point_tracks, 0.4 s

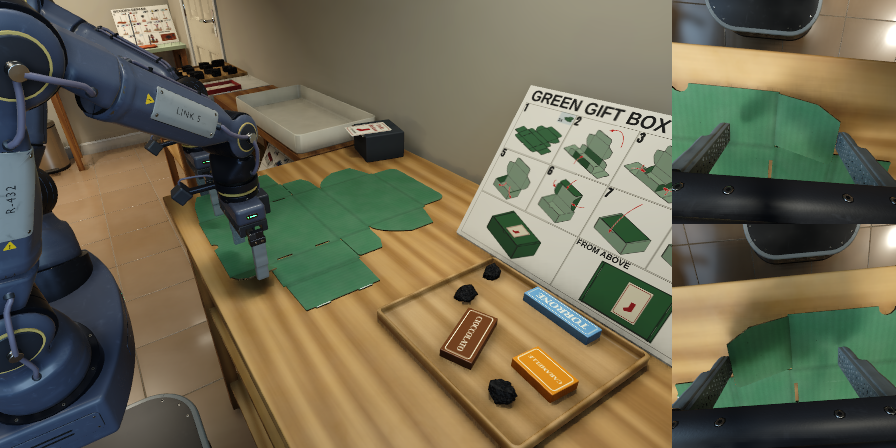R -153 52 772, 4 84 54, -49 -46 74, 110. L -276 -54 963, 7 87 49, -49 -40 78, 110. Base. Camera 478, -6 -85 -52
0: (237.8, 193.0, 0.707)
1: (262.3, 272.2, 0.724)
2: (236.9, 234.9, 0.820)
10: (197.6, 146.8, 0.904)
11: (202.6, 188.7, 1.013)
12: (218.2, 209.6, 0.913)
base: (0.000, 0.000, 0.000)

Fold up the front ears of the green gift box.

0: (245.5, 209.7, 0.693)
1: (268.3, 288.6, 0.721)
2: (241.1, 244.3, 0.811)
10: (195.6, 149.9, 0.935)
11: (202.4, 194.0, 1.039)
12: (216.3, 209.8, 0.932)
